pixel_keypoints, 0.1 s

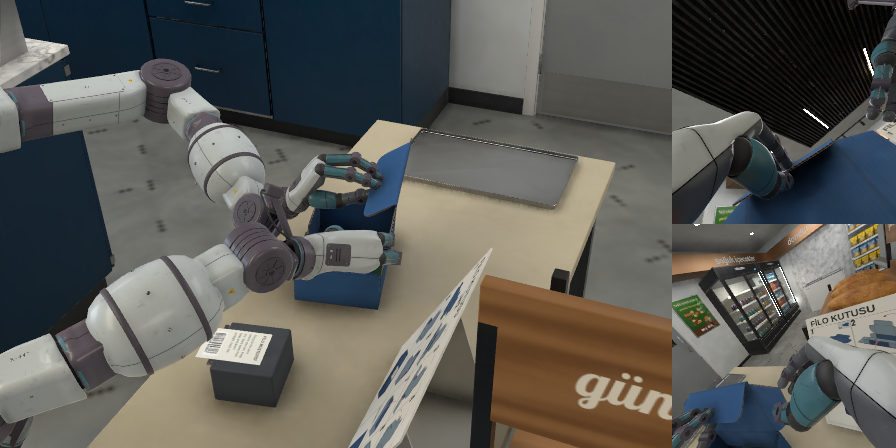R 53 31 1460, 25 -4 97, 96 11 -24, 24, tips 21 36 153, 30 80 154, 6 80 154. L 65 -69 1641, 99 12 -10, -4 81 58, 6, tips 21 -46 153, 30 -71 156, 5 -73 157. Base. Camera 1084, -4 -82 -57

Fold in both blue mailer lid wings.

R515534500520525500542530501t500500500i500500500m500500500 L473437502534456502535443504t501491497i500507498m501508497 B500500500
